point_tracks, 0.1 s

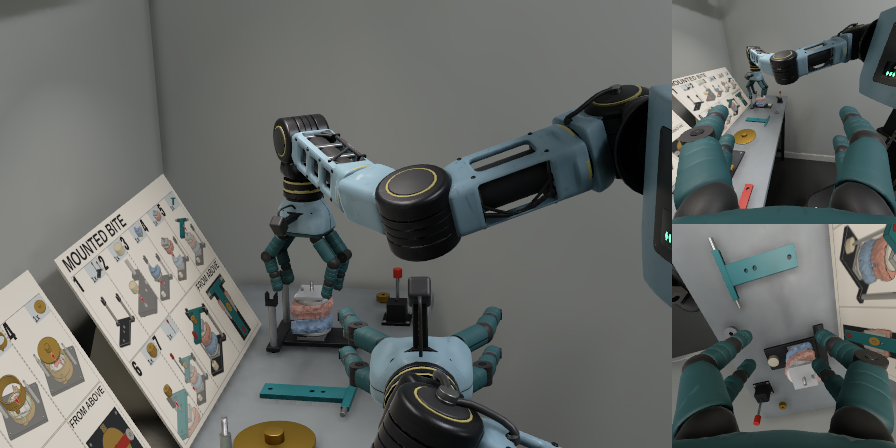R -43 87 1534, 3 95 30, -90 -10 41, 65, tips 19 -41 131, 19 40 131, -19 40 131, -19 -41 131. L 76 103 929, 7 -24 97, 100 -1 -7, 112, tips 19 66 131, 19 -66 131, -19 -66 131, -19 66 131. Base. Camera 679, -3 -95 -30
0: (303.3, 204.6, 1.499)
1: (331.7, 284.9, 1.517)
2: (281.3, 277.7, 1.552)
3: (0.019, -0.041, 0.131)
4: (0.019, 0.040, 0.131)
5: (-0.019, 0.040, 0.131)
6: (-0.019, -0.041, 0.131)
10: (420.6, 387.8, 0.813)
11: (491.7, 335.7, 0.924)
12: (346.3, 336.6, 0.934)
13: (0.019, 0.066, 0.131)
14: (0.019, -0.066, 0.131)
15: (-0.019, -0.066, 0.131)
16: (-0.019, 0.066, 0.131)
base: (0.000, 0.000, 0.000)

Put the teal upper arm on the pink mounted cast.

0: (301.7, 219.9, 1.473)
1: (333.4, 296.7, 1.508)
2: (276.3, 298.5, 1.508)
3: (0.019, -0.040, 0.131)
10: (420.6, 387.8, 0.812)
11: (491.7, 335.8, 0.924)
12: (346.3, 336.8, 0.934)
